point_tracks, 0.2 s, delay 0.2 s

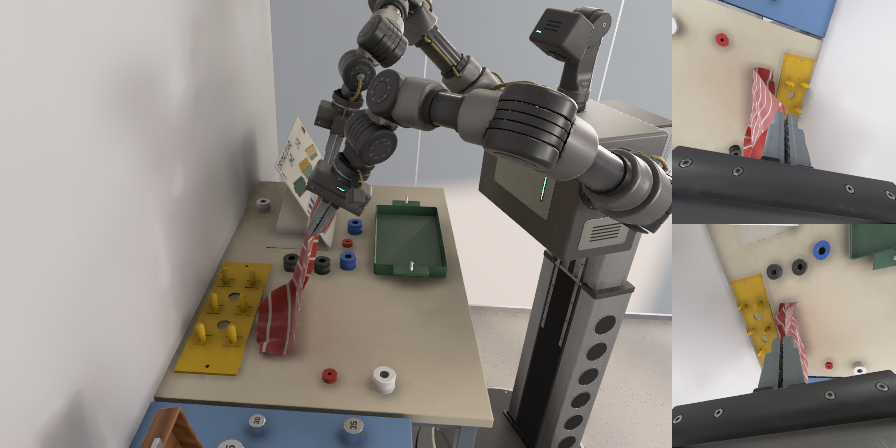R -14 -151 1220, -28 83 49, 96 28 7, 2. L -39 6 1005, -47 75 47, -88 -45 -17, 2. Base. Camera 838, 0 -87 -49
0: (343.8, 108.4, 1.161)
1: (324.3, 155.7, 1.220)
2: (333.3, 158.4, 1.221)
10: (344.7, 176.3, 0.948)
11: (309.1, 223.7, 1.003)
12: (319.6, 229.0, 1.006)
base: (0.000, 0.000, 0.000)

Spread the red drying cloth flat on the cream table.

0: (392.9, 165.3, 1.213)
1: (379.5, 210.3, 1.273)
2: (388.3, 211.6, 1.273)
10: (391.4, 231.9, 0.991)
11: (370.0, 281.1, 1.051)
12: (379.8, 283.4, 1.052)
